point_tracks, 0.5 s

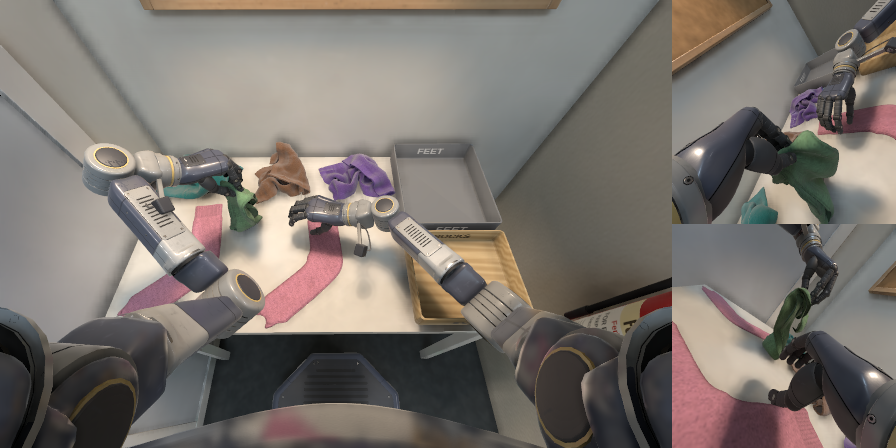R -90 7 753, -56 34 76, -80 -45 -40, 50, tips 15 14 125, 21 79 126, 4 79 125, -13 80 122, -27 82 110. L -237 -85 644, 24 34 91, -74 67 -6, 4, tips 17 -33 126, 21 -52 126, 4 -52 126, -12 -47 122, -27 -49 109. Base. Head 0 58. Camera 1508, 0 -53 -85
0: (325.8, 209.4, 0.662)
1: (313.2, 231.2, 0.767)
2: (291.6, 219.9, 0.739)
3: (0.015, 0.014, 0.125)
4: (0.021, 0.079, 0.126)
5: (0.004, 0.079, 0.125)
6: (-0.013, 0.080, 0.122)
7: (-0.027, 0.082, 0.110)
10: (199.9, 158.8, 0.535)
11: (231.0, 190.2, 0.644)
12: (238.7, 183.6, 0.645)
13: (0.017, -0.033, 0.126)
14: (0.021, -0.052, 0.126)
15: (0.004, -0.052, 0.126)
16: (-0.012, -0.047, 0.122)
17: (-0.027, -0.049, 0.109)
base: (0.000, 0.000, 0.000)
head: (-0.001, 1.012)

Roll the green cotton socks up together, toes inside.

0: (325.8, 209.4, 0.662)
1: (313.2, 231.2, 0.767)
2: (291.7, 219.9, 0.739)
5: (0.004, 0.080, 0.125)
10: (201.6, 184.0, 0.533)
11: (231.3, 212.1, 0.640)
12: (237.9, 206.5, 0.643)
13: (0.017, -0.051, 0.121)
14: (0.021, -0.042, 0.122)
15: (0.004, -0.048, 0.124)
16: (-0.012, -0.047, 0.121)
17: (-0.027, -0.050, 0.109)
base: (0.000, 0.000, 0.001)
